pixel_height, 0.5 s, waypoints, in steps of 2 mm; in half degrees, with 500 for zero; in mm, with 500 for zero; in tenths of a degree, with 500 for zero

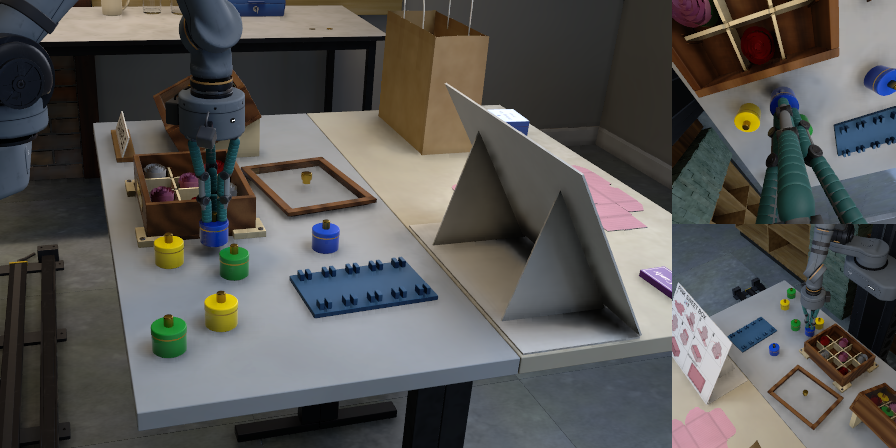R -168 562 1226, 0 100 0, 71 -1 70, 11. Base. Camera 1435, 2 42 91, 100 -5 0

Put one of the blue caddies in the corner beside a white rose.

R222162472500499500489 B500501500
